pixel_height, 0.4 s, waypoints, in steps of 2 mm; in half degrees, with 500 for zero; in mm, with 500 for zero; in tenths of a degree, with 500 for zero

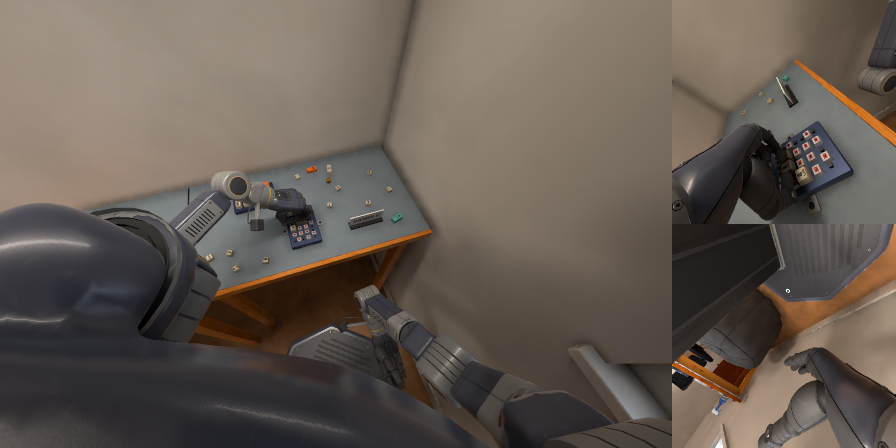R 167 781 -48, 34 -27 -90, 12 96 -24, 96, tips 15 -12 123, 21 106 124, 4 106 125, -13 107 122, -28 104 102. L -117 610 380, 5 100 2, -93 6 -35, 8, tips 18 -29 107, 19 -61 108, 6 -44 66, -10 -41 60, -22 -40 54. Base. Camera 1437, 0 86 52, 100 0 0

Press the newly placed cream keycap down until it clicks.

R395383328 L297219417498500505501t500499500i499498501m500500503r500500502l500500502 B500500500
